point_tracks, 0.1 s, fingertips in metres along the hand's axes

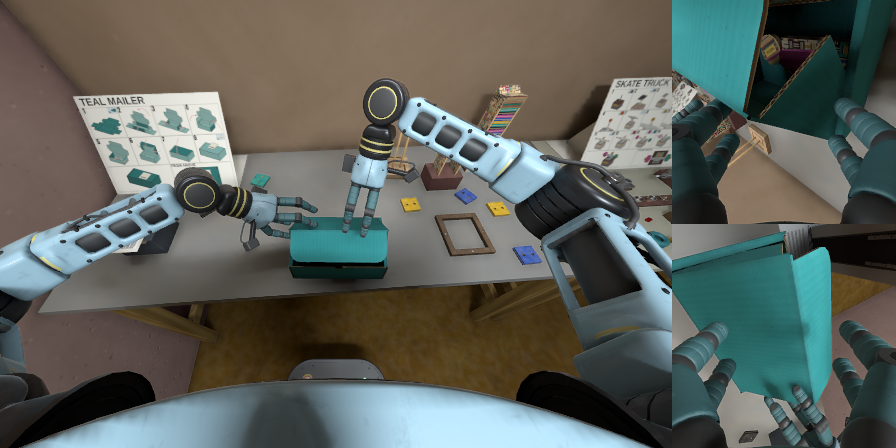R 49 -20 491, -16 82 55, -20 52 -83, 91, tips 19 -53 131, 19 53 131, -19 53 131, -19 -53 131. L -91 -3 542, 68 26 68, -73 29 62, 82, tips 18 49 131, 19 -49 131, -19 -49 131, -19 49 131. Base. Head 0 54. Camera 1406, 0 -58 -81
0: (370.9, 160.9, 0.425)
1: (360.1, 202.8, 0.537)
2: (354.0, 227.7, 0.445)
3 thumb: (0.019, -0.053, 0.131)
4 index: (0.019, 0.053, 0.131)
5 middle: (-0.019, 0.053, 0.131)
6 ring: (-0.019, -0.053, 0.131)
10: (250.7, 206.5, 0.460)
11: (284.9, 227.8, 0.573)
12: (311.4, 215.3, 0.510)
13 thumb: (0.018, 0.049, 0.131)
14 index: (0.019, -0.049, 0.131)
15 middle: (-0.019, -0.049, 0.131)
16 ring: (-0.019, 0.049, 0.131)
base: (0.000, 0.000, 0.000)
head: (-0.001, 0.949)

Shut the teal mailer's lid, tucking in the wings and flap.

0: (345.7, 178.7, 0.445)
1: (343.6, 214.7, 0.559)
2: (344.3, 243.1, 0.468)
3 thumb: (0.019, -0.054, 0.131)
4 index: (0.019, 0.054, 0.131)
10: (250.4, 206.6, 0.460)
11: (284.9, 227.8, 0.572)
12: (310.9, 215.7, 0.510)
14 index: (0.019, -0.047, 0.132)
15 middle: (-0.019, -0.050, 0.131)
